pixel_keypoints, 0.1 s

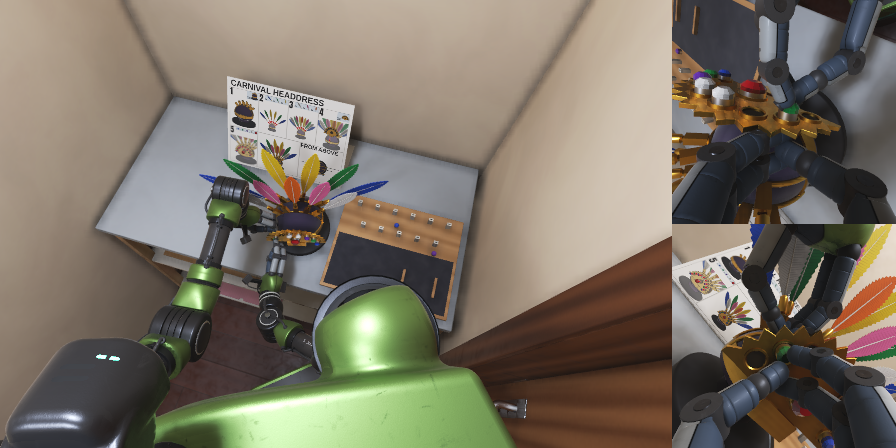R -172 63 1180, 14 -96 23, 48 -14 -87, 0, tips 0 -5 142, 12 11 147, -12 -2 142. L -185 14 1181, 58 31 76, -81 31 49, 0, tips 0 2 139, 12 -1 146, -12 0 145. Base. Camera 2022, 0 -42 -91

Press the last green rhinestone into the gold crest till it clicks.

R434586502440527503442526503t500527482i500470484m500484490 L406490499434511498439508498t500508503i500497501m500495502 B500500500
